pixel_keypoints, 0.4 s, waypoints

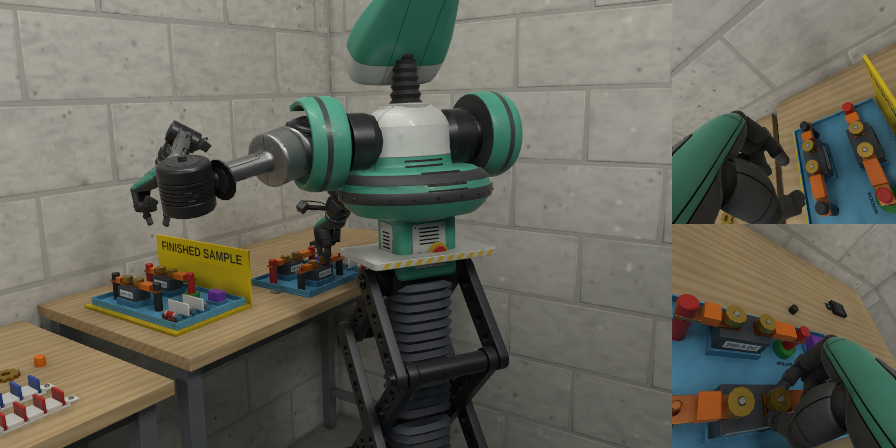R -32 91 1704, 1 97 26, -36 -24 90, 9, tips 14 30 124, 16 63 126, 7 45 63, -10 43 56, -22 42 51. L -419 -9 1477, 3 98 20, 92 5 -39, 17, tips 15 -24 124, 15 -69 125, 7 -44 74, -10 -40 66, -22 -39 59. Base. Camera 502, -3 -98 -20

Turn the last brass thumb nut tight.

R487485499490552497485545502t500497500i500503500m500499501r500500500l500500500 L317417500329493499315492501t500500500i500500501m499500500r500500500l500500500 B500500500
